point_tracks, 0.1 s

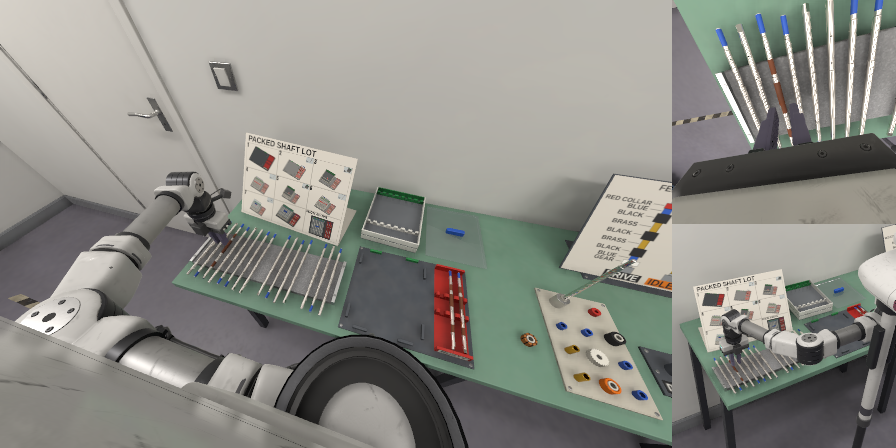R -371 52 723, 1 66 75, 96 21 -19, 17. Base. Head 16 49. Camera 1446, 0 -66 -75
0: (203.4, 213.2, 0.633)
1: (215.1, 237.7, 0.727)
2: (225.0, 240.3, 0.720)
base: (0.000, 0.000, 0.000)
head: (0.281, 0.849)

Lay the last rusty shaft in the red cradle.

0: (202.7, 213.5, 0.636)
1: (214.2, 237.8, 0.730)
2: (224.1, 240.4, 0.723)
